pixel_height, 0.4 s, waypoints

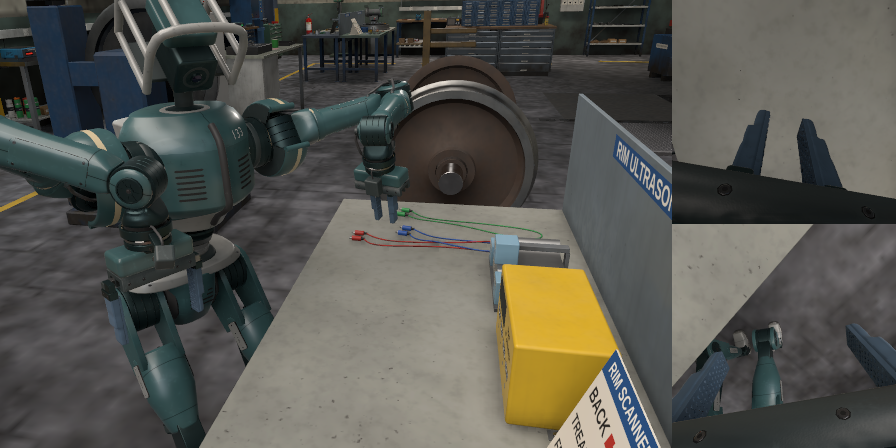R -266 430 702, 0 100 0, -71 0 -71, 110. L 103 456 1162, 13 97 20, 83 0 -55, 27. Base. Camera 633, -1 38 93, 100 2 0

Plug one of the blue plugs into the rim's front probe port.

R160317203 L391212156507449497500 B500500500
